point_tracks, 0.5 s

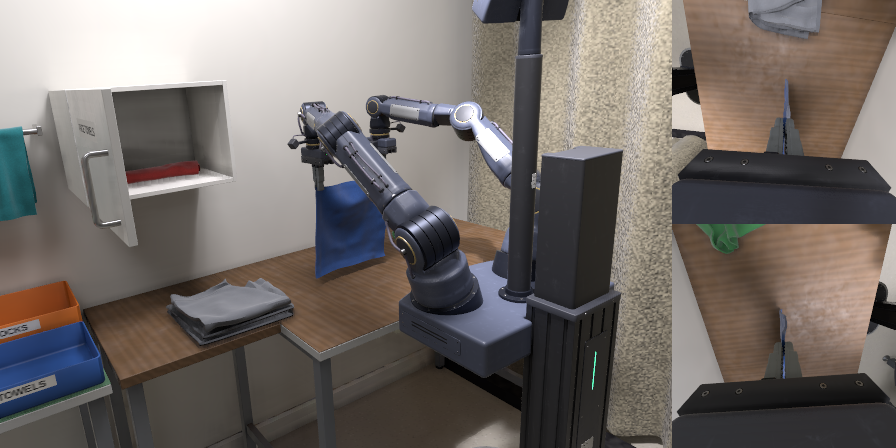R 153 -171 1742, 6 96 28, 59 20 -78, 3. L -52 -117 1601, 6 96 28, -60 -19 78, 3. Base. Camera 665, -6 -96 -28
0: (379.0, 136.9, 1.708)
1: (377.9, 172.1, 1.750)
2: (382.4, 173.0, 1.733)
10: (315.5, 146.9, 1.567)
11: (316.2, 184.9, 1.610)
12: (320.4, 185.9, 1.592)
base: (0.000, 0.000, 0.000)

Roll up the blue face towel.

0: (376.1, 132.0, 1.712)
1: (375.0, 167.2, 1.756)
2: (379.7, 168.0, 1.737)
10: (313.3, 142.0, 1.572)
11: (314.0, 180.1, 1.614)
12: (317.6, 181.0, 1.599)
